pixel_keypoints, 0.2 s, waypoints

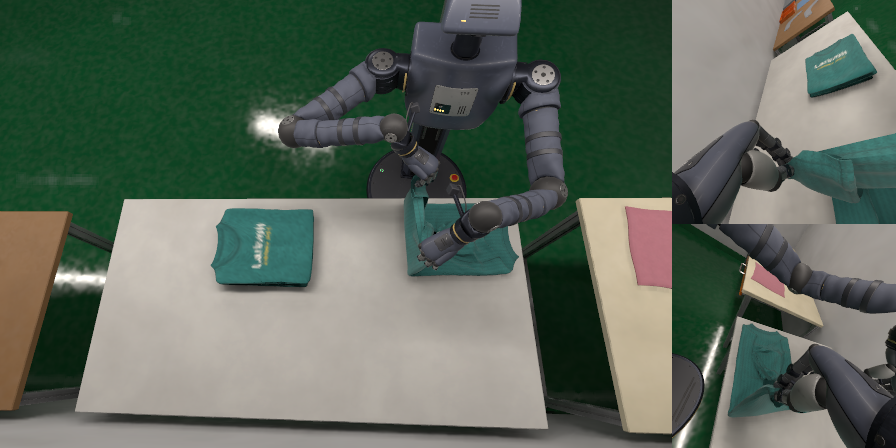R 260 -149 1132, 6 34 94, 88 43 -21, 0, tips 13 38 126, 21 50 126, 4 52 126, -13 48 122, -27 49 109. L 258 80 1050, 6 34 94, 90 -42 9, 0, tips 15 -39 124, 22 -52 126, 6 -52 127, -12 -47 122, -28 -49 109. Base. Camera 2107, -6 -34 -94

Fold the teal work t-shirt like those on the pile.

R588395501579422501585426501t505532486i498484493m500491496r500500500l500500500 L594521502590538502582543502t506462479i497522489m499514493r500499500l500500500 B500500507
